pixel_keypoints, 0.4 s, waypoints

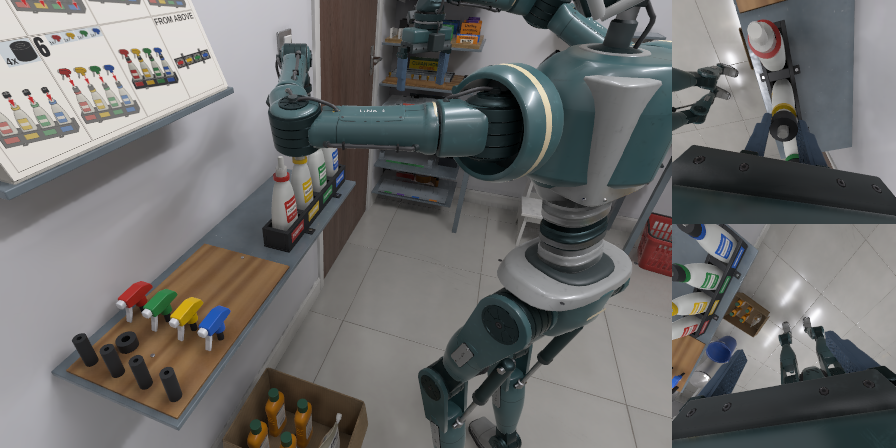R 208 -347 965, -1 83 56, 88 -27 40, 110. L -93 -196 994, -2 83 55, -69 -41 60, 34. Base. Camera 611, 1 -83 -56

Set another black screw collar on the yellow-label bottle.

L461315504460381504465391502
